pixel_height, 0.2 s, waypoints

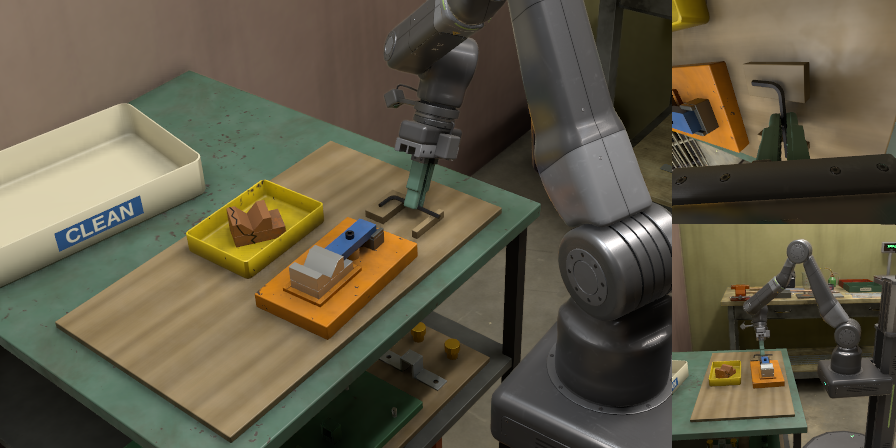R 60 901 1300, -28 87 -40, 57 49 66, 5. Base. Camera 939, -4 58 81, 100 7 0

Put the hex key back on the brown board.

R413200037500500498495
